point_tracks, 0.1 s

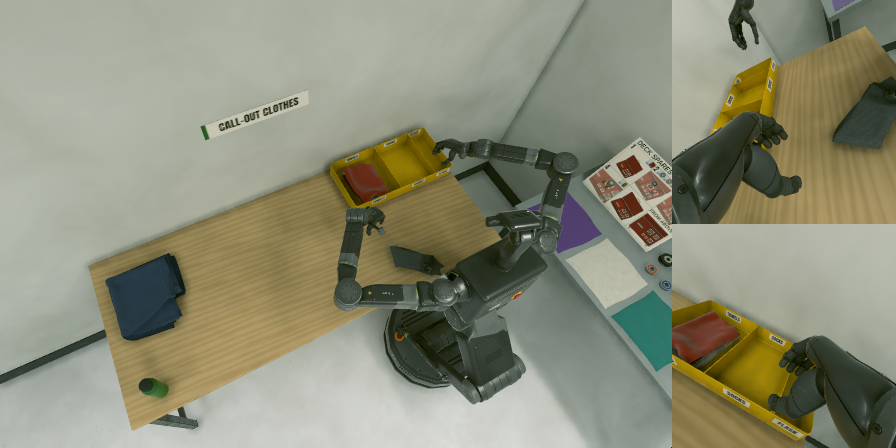R 467 -300 1901, -38 46 80, -53 -82 22, 44, tips 15 17 124, 21 76 125, 4 76 126, -13 76 121, -27 78 109. L 164 13 1777, 4 52 85, -63 67 -39, 59, tips 15 -10 124, 21 -83 125, 4 -84 126, -13 -84 122, -27 -86 109. Base. Camera 1736, 4 -47 -88
0: (454.6, 140.4, 1.805)
1: (442.5, 162.3, 1.894)
2: (434.3, 151.2, 1.908)
3: (0.015, 0.017, 0.124)
4: (0.021, 0.076, 0.125)
5: (0.004, 0.076, 0.126)
6: (-0.013, 0.076, 0.121)
7: (-0.027, 0.078, 0.109)
10: (375.0, 210.6, 1.675)
11: (368.2, 232.5, 1.762)
12: (379.3, 219.9, 1.793)
13: (0.015, -0.010, 0.124)
14: (0.021, -0.083, 0.125)
15: (0.004, -0.084, 0.126)
16: (-0.013, -0.084, 0.122)
17: (-0.027, -0.086, 0.109)
base: (0.000, 0.000, 0.000)

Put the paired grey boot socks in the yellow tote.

0: (454.7, 140.4, 1.805)
1: (442.5, 162.3, 1.894)
2: (434.4, 151.2, 1.908)
4: (0.021, 0.075, 0.125)
7: (-0.027, 0.079, 0.109)
10: (374.6, 213.9, 1.667)
11: (366.9, 235.6, 1.754)
12: (379.6, 223.9, 1.782)
13: (0.015, -0.009, 0.124)
